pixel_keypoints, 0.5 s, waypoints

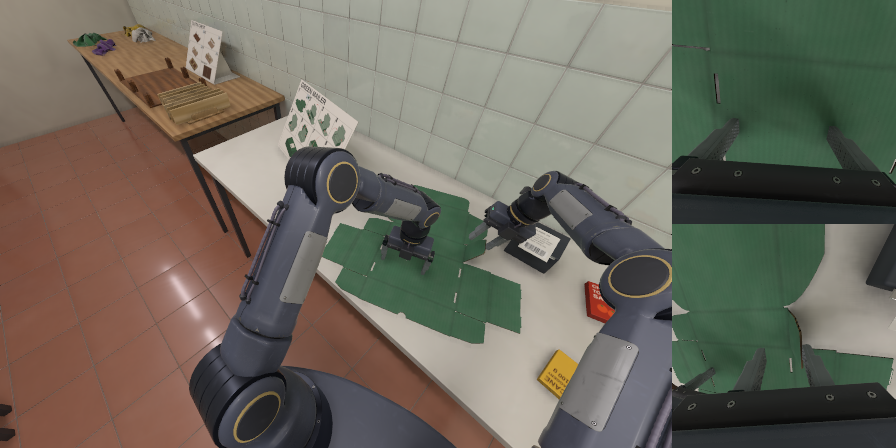R 413 46 760, -30 53 79, 85 52 -3, 45. L 200 115 797, 0 67 75, 90 31 -29, 110. Base. Camera 683, 0 -67 -74

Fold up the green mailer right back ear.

R641482557603508549618523551 L573522509587571508544548507 B500500500
